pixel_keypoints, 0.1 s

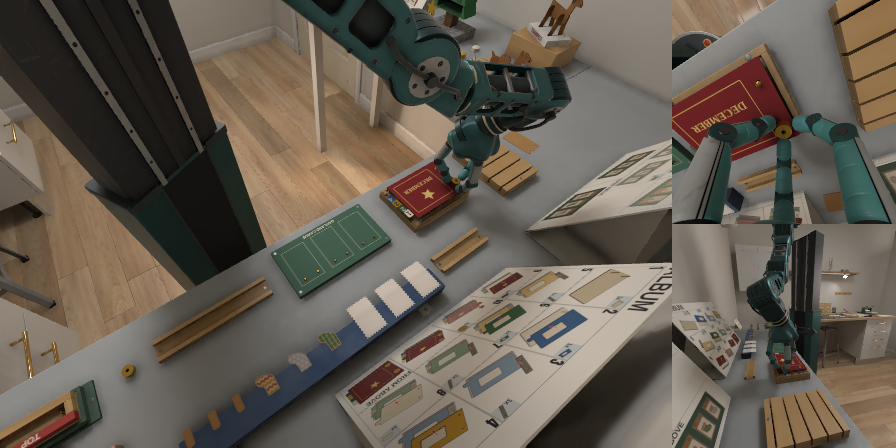R 273 -101 735, 0 57 82, 93 30 -22, 24, tips 0 -20 153, 18 10 153, -18 10 153. Base. Camera 607, -1 -57 -82

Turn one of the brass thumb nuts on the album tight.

R637369500611429499627435502t500506500i496497500m505497500 B500500500
